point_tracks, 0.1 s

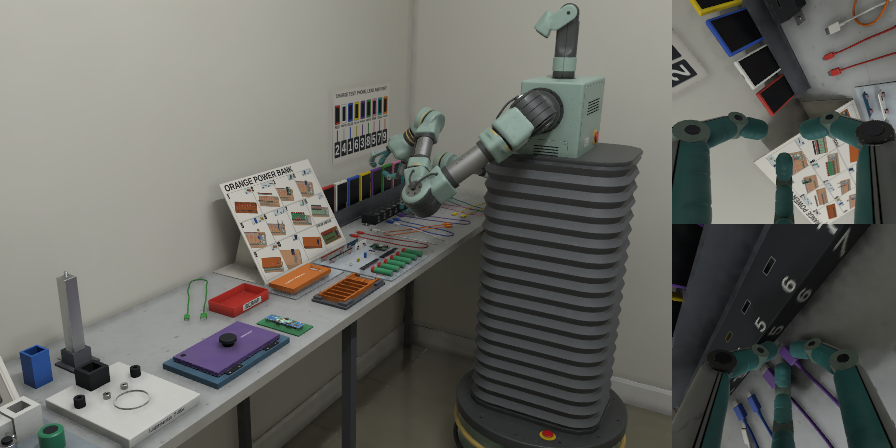R 263 -54 2448, -55 69 47, 72 68 -15, 17, tips 0 -16 147, 15 7 146, -15 7 146. L 137 -181 2111, -62 54 57, 57 81 -14, 36, tips 0 26 132, 23 -13 132, -23 -13 132. Base. Camera 679, 0 -96 -29
0: (424.8, 185.6, 2.392)
1: (401.5, 205.3, 2.451)
2: (408.8, 211.9, 2.445)
3: (0.000, -0.016, 0.147)
4: (0.015, 0.007, 0.146)
5: (-0.015, 0.007, 0.146)
10: (402.6, 144.7, 2.042)
11: (382.5, 174.0, 2.107)
12: (372.4, 160.3, 2.115)
13: (0.000, 0.026, 0.132)
14: (0.023, -0.013, 0.132)
15: (-0.023, -0.013, 0.132)
base: (0.000, 0.000, 0.000)

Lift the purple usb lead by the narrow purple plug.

0: (424.9, 186.0, 2.392)
1: (402.3, 206.3, 2.451)
2: (408.2, 211.7, 2.447)
3: (0.000, -0.012, 0.147)
4: (0.011, 0.006, 0.147)
5: (-0.011, 0.006, 0.147)
10: (402.6, 144.7, 2.042)
11: (382.5, 174.1, 2.107)
12: (372.4, 160.3, 2.115)
14: (0.022, -0.013, 0.132)
15: (-0.022, -0.013, 0.132)
